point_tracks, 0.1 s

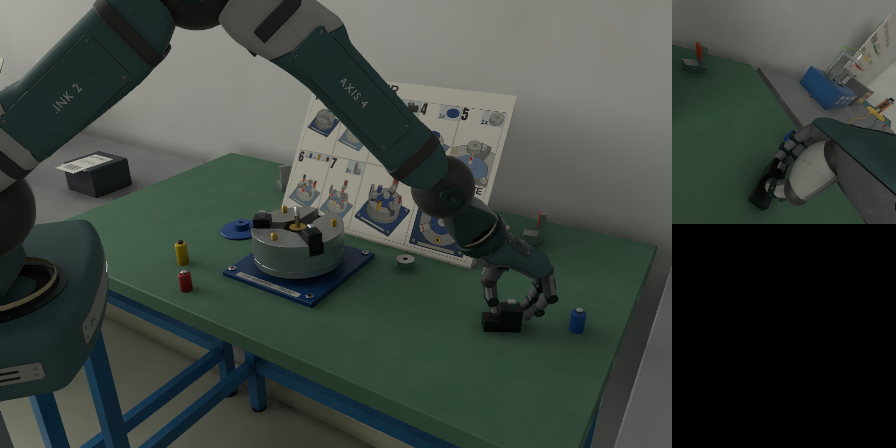R 249 117 818, 3 82 57, 100 0 -6, 26, tips 15 26 124, 24 67 125, 7 66 125. Base. Camera 505, -3 -90 -43
0: (524.3, 237.5, 0.750)
1: (494.9, 306.0, 0.820)
2: (527.7, 306.4, 0.817)
3: (0.015, 0.026, 0.124)
4: (0.024, 0.067, 0.125)
5: (0.007, 0.066, 0.125)
base: (0.000, 0.000, 0.000)

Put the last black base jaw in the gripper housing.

0: (523.9, 236.5, 0.753)
1: (500.5, 306.6, 0.819)
2: (521.9, 306.5, 0.818)
3: (0.015, 0.031, 0.123)
4: (0.024, 0.065, 0.125)
5: (0.006, 0.063, 0.125)
